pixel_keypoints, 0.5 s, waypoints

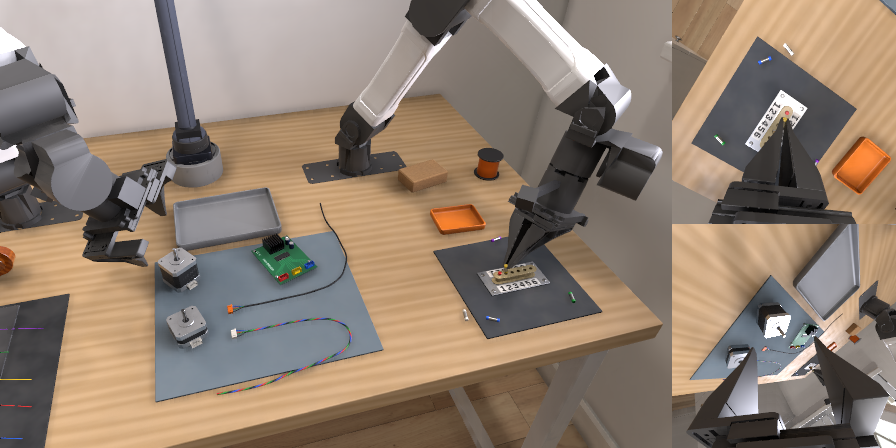R -257 17 710, 52 45 72, 19 -89 42, 75. L 254 53 755, -29 87 39, -62 -49 62, 4. Camera 1362, 0 -77 -64

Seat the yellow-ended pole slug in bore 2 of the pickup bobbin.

R236452500 L710445499666550497678560501
